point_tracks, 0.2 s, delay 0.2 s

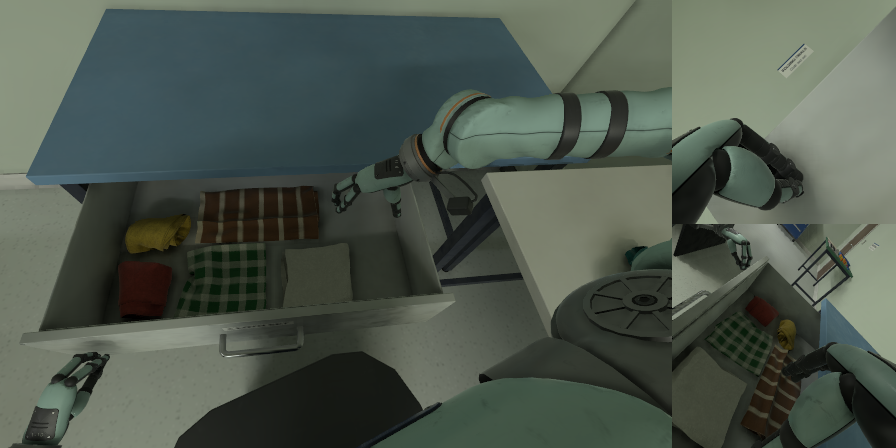R 52 -25 508, -7 50 86, -99 -12 -1, 81, tips 13 -10 103, 18 85 105, 4 89 105. L -387 226 503, 0 -31 95, -10 95 31, 0, tips 13 -34 104, 18 -42 105, 3 -41 105. Base. Head -24 50. Camera 1294, 8 -50 -86
0: (380.9, 158.7, 0.405)
1: (396.5, 211.7, 0.509)
2: (336.2, 204.5, 0.507)
3: (0.013, -0.010, 0.103)
4: (0.018, 0.085, 0.105)
5: (0.004, 0.089, 0.105)
10: (30.2, 430.4, 0.389)
11: (99.8, 365.6, 0.506)
12: (98.2, 355.7, 0.500)
13: (0.013, -0.034, 0.104)
14: (0.018, -0.042, 0.105)
15: (0.003, -0.041, 0.105)
base: (0.000, 0.000, 0.000)
head: (-0.419, 0.873)

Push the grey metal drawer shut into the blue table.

3: (0.013, -0.010, 0.104)
4: (0.018, 0.088, 0.105)
10: (33.3, 420.1, 0.395)
11: (101.5, 358.4, 0.512)
12: (99.8, 348.5, 0.506)
13: (0.013, -0.037, 0.103)
14: (0.017, -0.039, 0.104)
15: (0.003, -0.040, 0.105)
